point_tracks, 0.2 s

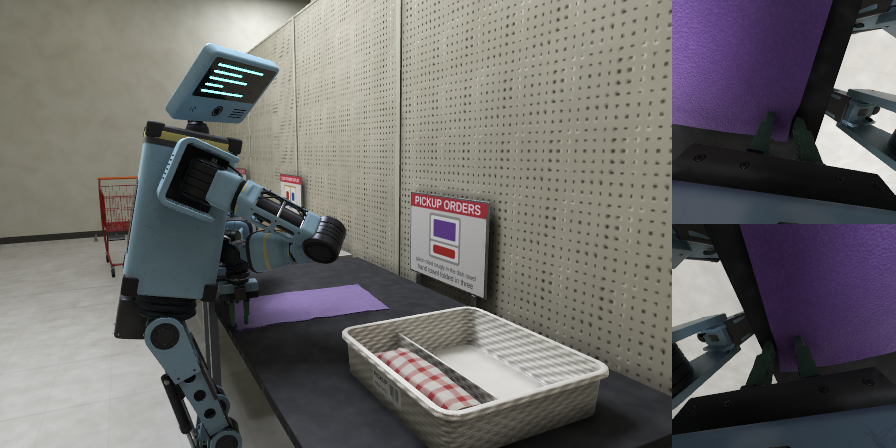R -288 289 1425, 1 99 15, 94 -6 33, 28. L -356 259 1624, 2 99 15, -94 6 -33, 27. Base. Camera 1319, -1 -99 -16
0: (237.1, 280.9, 1.406)
1: (230.6, 320.8, 1.417)
2: (246.6, 318.8, 1.432)
10: (228.8, 264.6, 1.607)
11: (223.5, 299.8, 1.616)
12: (237.5, 298.2, 1.632)
base: (0.000, 0.000, 0.000)

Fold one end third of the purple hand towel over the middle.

0: (239.2, 282.4, 1.408)
1: (233.2, 322.1, 1.419)
2: (247.1, 320.6, 1.433)
10: (230.3, 265.6, 1.609)
11: (225.6, 300.5, 1.620)
12: (237.8, 299.2, 1.634)
